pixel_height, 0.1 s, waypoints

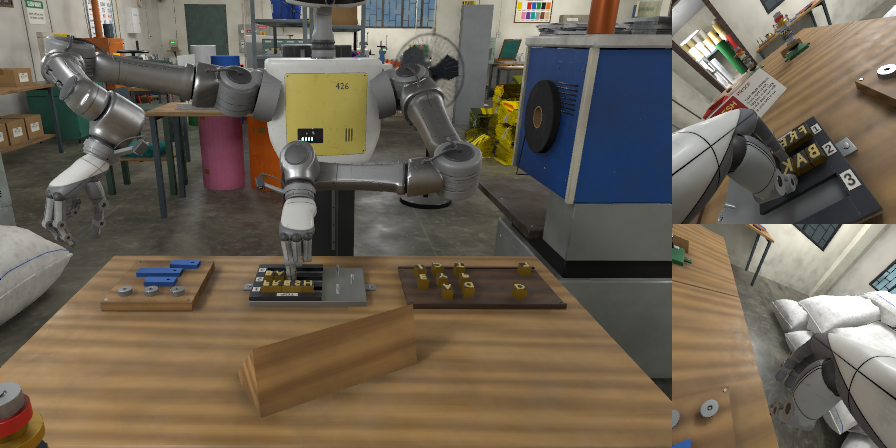R -476 345 891, 0 100 0, -69 0 -72, 29, tips 15 28 134, 25 73 135, 7 73 135, -11 44 72. L -88 440 932, -1 100 -6, -5 6 100, 9, tips 16 -33 134, 16 -67 136, 7 -48 68, -11 -47 60. Base. Camera 478, 0 34 94, 100 0 0

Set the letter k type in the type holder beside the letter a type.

R082234133500500501501t499500500i500500500m500500500r500500500 L290271037503500500491t501485495i502514495m500500500r500501500 B500500500
